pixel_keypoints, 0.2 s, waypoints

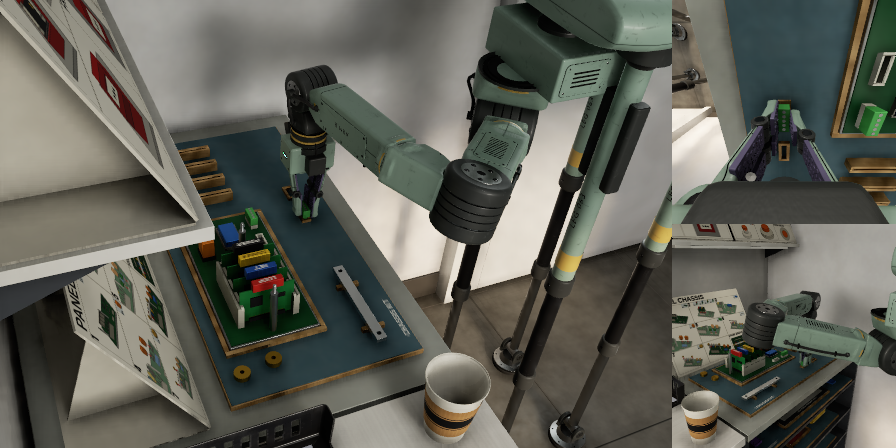R -59 -36 1421, -8 76 64, -91 21 -36, 13. Base. Camera 932, 8 -76 -64

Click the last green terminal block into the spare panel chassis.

R469381489470461488460463491
